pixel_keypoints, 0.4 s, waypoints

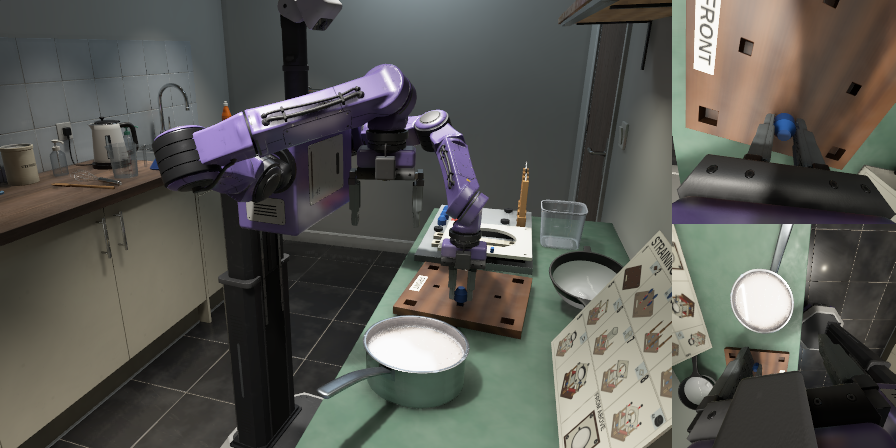R 86 -11 872, 2 95 32, -99 -3 14, 94. L 285 157 1143, 2 95 32, 96 7 -26, 28. Base. Camera 578, -2 -95 -32

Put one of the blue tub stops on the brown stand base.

R549387500 L626530497632605498614602496 B500500500
